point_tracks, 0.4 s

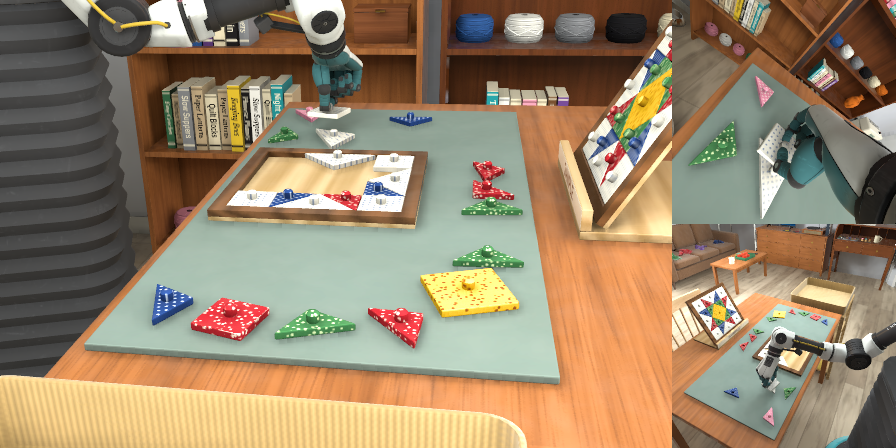R -10 -202 1400, 3 92 39, 25 -38 89, 3, tips 18 33 106, 19 58 108, 7 44 64, -10 41 58, -21 41 53. Base. Camera 414, -3 -92 -39
0: (327.3, 43.4, 1.353)
1: (327.9, 112.4, 1.390)
2: (331.1, 109.2, 1.410)
3: (0.018, 0.033, 0.106)
4: (0.019, 0.058, 0.108)
5: (0.007, 0.044, 0.064)
6: (-0.010, 0.041, 0.058)
7: (-0.021, 0.041, 0.053)
base: (0.000, 0.000, 0.000)

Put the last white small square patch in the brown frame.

0: (301.4, 55.3, 1.260)
1: (303.3, 128.6, 1.298)
2: (305.0, 125.3, 1.316)
3: (0.018, 0.035, 0.105)
4: (0.019, 0.054, 0.106)
6: (-0.010, 0.042, 0.058)
7: (-0.021, 0.041, 0.052)
